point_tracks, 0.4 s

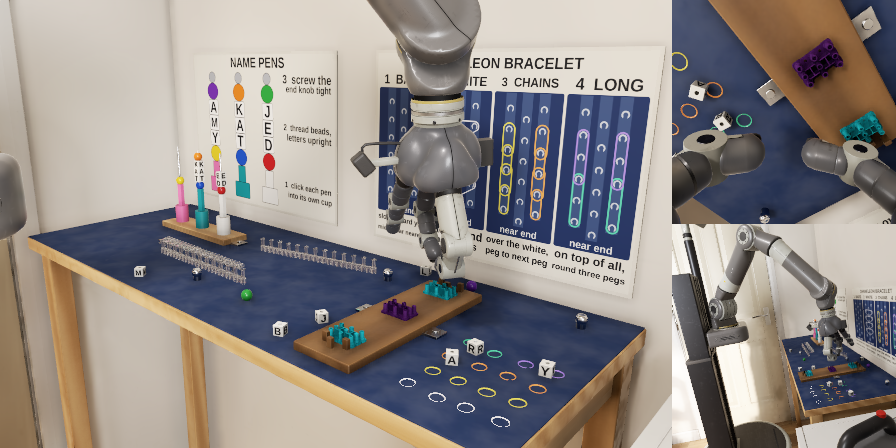R 128 49 753, 7 94 33, -13 -32 94, 24, tips 0 -25 158, 30 125 157, 0 22 160, -30 125 157. Base. Camera 336, 0 -97 -26
0: (437.1, 168.6, 0.714)
1: (443.5, 269.8, 0.733)
2: (433.2, 256.4, 0.774)
3: (0.000, -0.025, 0.158)
4: (0.030, 0.125, 0.157)
5: (0.000, 0.022, 0.160)
6: (-0.030, 0.125, 0.157)
base: (0.000, 0.000, 0.000)

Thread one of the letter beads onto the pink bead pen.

0: (517.4, 221.9, 0.653)
1: (510.3, 331.8, 0.670)
2: (514.5, 314.7, 0.709)
4: (0.030, 0.124, 0.158)
5: (0.000, 0.023, 0.160)
6: (-0.030, 0.124, 0.158)
